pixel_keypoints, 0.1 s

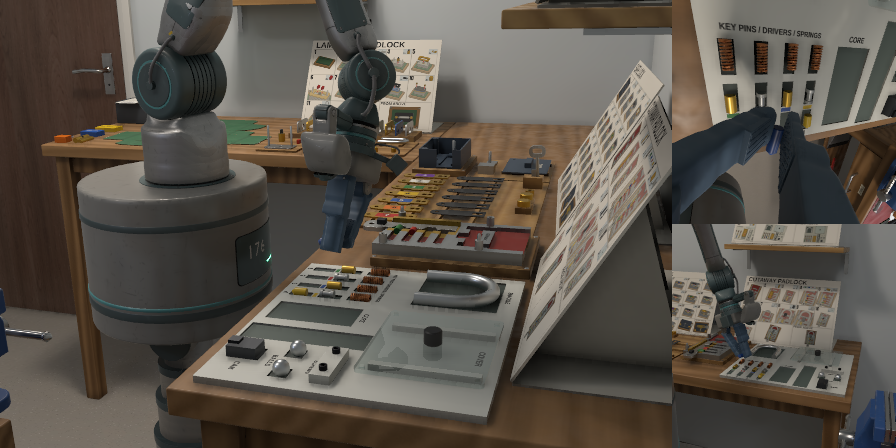R -3 29 1149, -19 98 -6, -50 -15 -85, 10. Base. Camera 423, -3 -96 -29

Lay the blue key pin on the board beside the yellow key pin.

R489428492482551485477547486 B500500500
